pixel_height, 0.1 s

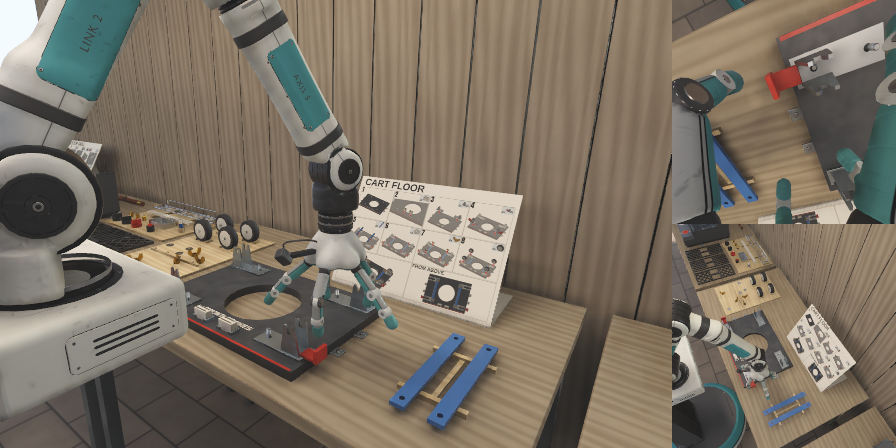R 1 356 681, 0 100 -1, 37 1 93, 125, tips 0 -72 147, 112 -36 129, 41 56 146, -41 57 147, -113 -36 129. Base. Camera 464, 0 28 96, 100 -1 0

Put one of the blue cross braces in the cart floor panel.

R355313105498476499484t500507500i500500500m493491500r506492500l500500500
